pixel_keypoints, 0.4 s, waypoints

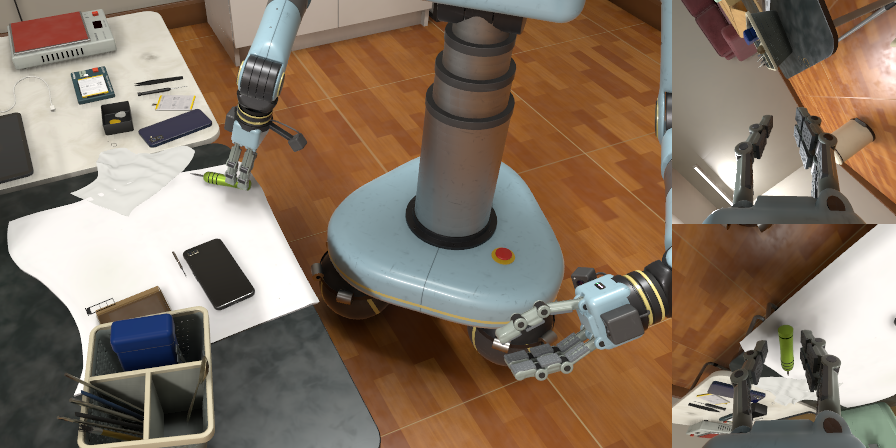R -183 -99 1292, -24 65 72, -30 66 -69, 44. L 205 148 772, -92 39 7, 39 88 25, 30. Camera 852, 0 -73 -69

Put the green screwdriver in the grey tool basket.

R416374514414426513401455513 L769629500679713500665660500
